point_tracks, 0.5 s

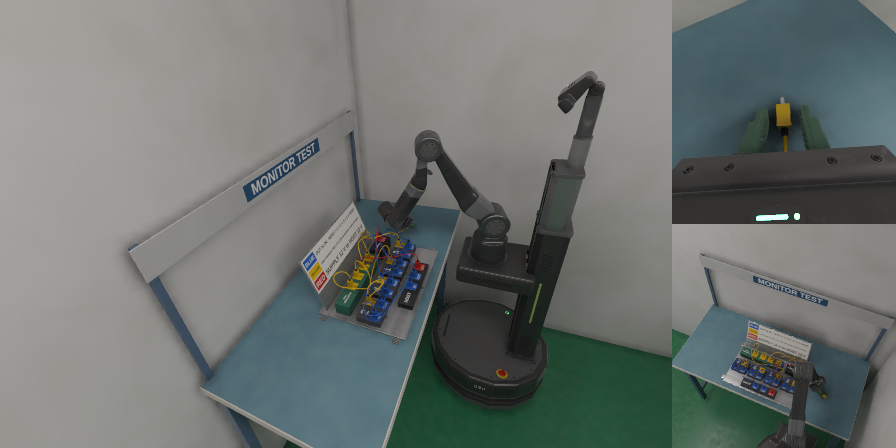R 384 1 1619, 66 27 70, 61 35 -71, 35. Base. Camera 920, -13 -84 -52
0: (397.8, 216.5, 1.534)
1: (405.9, 221.2, 1.638)
2: (414.2, 225.0, 1.599)
base: (0.000, 0.000, 0.000)

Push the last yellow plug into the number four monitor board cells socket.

0: (398.0, 216.5, 1.534)
1: (408.2, 222.2, 1.628)
2: (411.9, 223.8, 1.610)
